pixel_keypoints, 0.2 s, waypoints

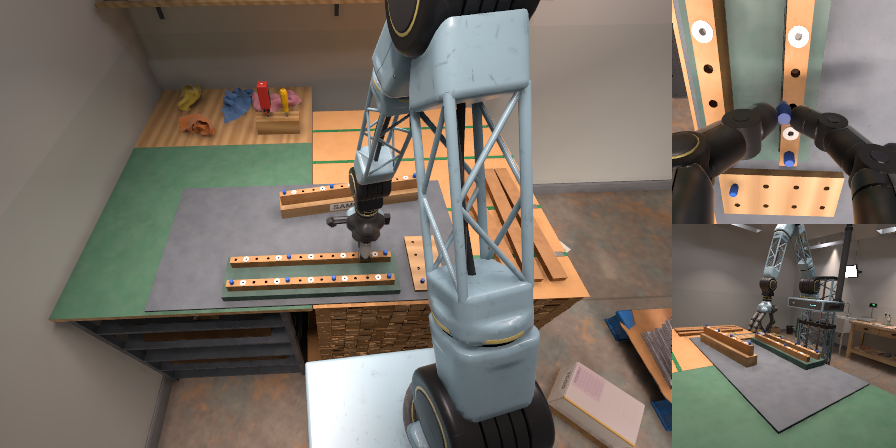R 78 71 970, 0 60 80, -4 -80 60, 7, tips 0 -17 176, 30 95 176, 0 14 178, -30 97 175. Camera 939, 0 -60 -80

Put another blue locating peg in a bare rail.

R510498507508538509508530503t500508497i500499500m500487495r500498501
